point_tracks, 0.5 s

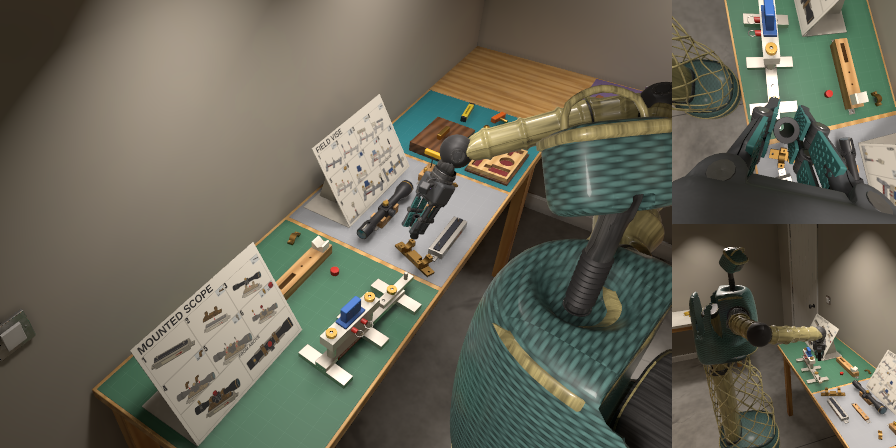R 216 1 1632, -41 81 41, -49 -58 65, 22. Base. Camera 1347, 1 -75 -66
0: (435.2, 186.6, 1.582)
1: (418.7, 228.0, 1.618)
2: (409.7, 219.1, 1.645)
base: (0.000, 0.000, 0.000)

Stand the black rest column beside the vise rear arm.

0: (432.3, 201.5, 1.614)
1: (413.8, 239.4, 1.657)
2: (409.7, 235.1, 1.670)
base: (0.000, 0.000, 0.001)
